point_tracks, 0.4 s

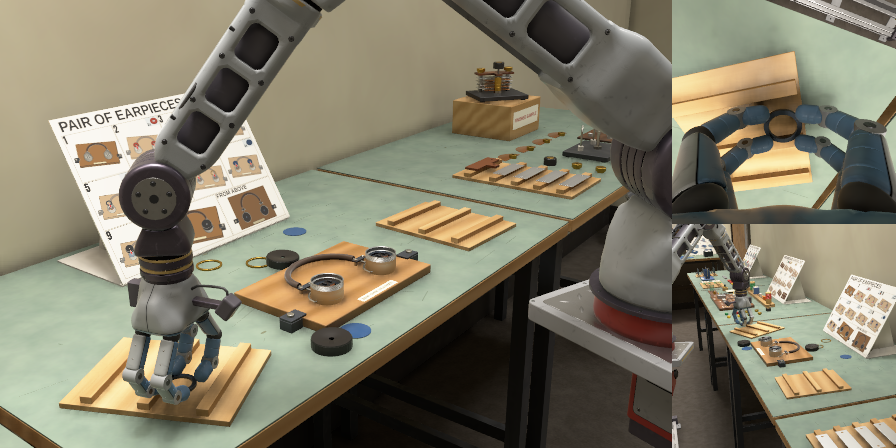R -189 197 905, 2 94 34, -37 32 -87, 25, tips 19 -21 130, 18 19 130, -18 19 130, -18 -20 130. Camera 1336, -2 -94 -34
0: (168.9, 296.6, 0.864)
1: (188.1, 377.9, 0.924)
2: (167.5, 397.0, 0.885)
3: (0.019, -0.021, 0.130)
4: (0.018, 0.019, 0.130)
5: (-0.018, 0.019, 0.130)
6: (-0.018, -0.020, 0.130)

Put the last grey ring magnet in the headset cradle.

0: (219.7, 236.0, 0.940)
1: (235.5, 315.1, 0.999)
2: (216.8, 328.8, 0.964)
4: (0.018, 0.017, 0.130)
5: (-0.018, 0.017, 0.129)
6: (-0.018, -0.017, 0.129)
